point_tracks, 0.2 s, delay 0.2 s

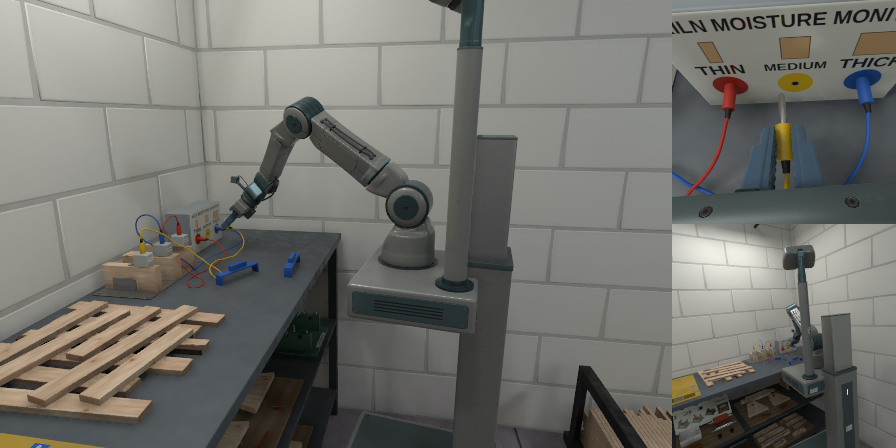R -396 1 1558, -70 67 27, 13 -24 96, 12. Base. Camera 467, 0 -97 -24
0: (246.6, 200.7, 1.526)
1: (223.5, 224.5, 1.543)
2: (226.9, 222.3, 1.574)
base: (0.000, 0.000, 0.000)

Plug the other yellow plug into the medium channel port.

0: (245.1, 208.3, 1.547)
1: (223.2, 230.9, 1.573)
2: (225.6, 229.4, 1.592)
